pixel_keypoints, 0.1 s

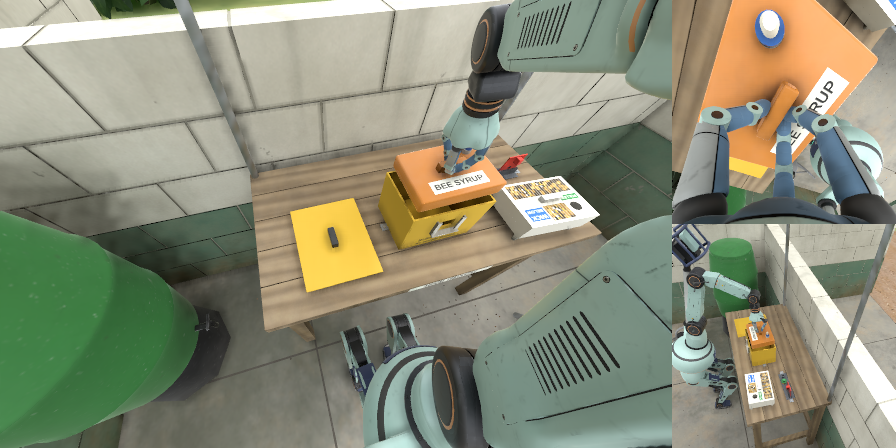R 276 -133 521, 16 47 87, 27 82 -50, 7, tips 0 -25 145, 4 2 146, -5 2 145. Base. Camera 602, 0 -54 -84

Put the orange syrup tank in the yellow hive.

R633354517608403532622433497t500537475i460477449m539478452 B500500500
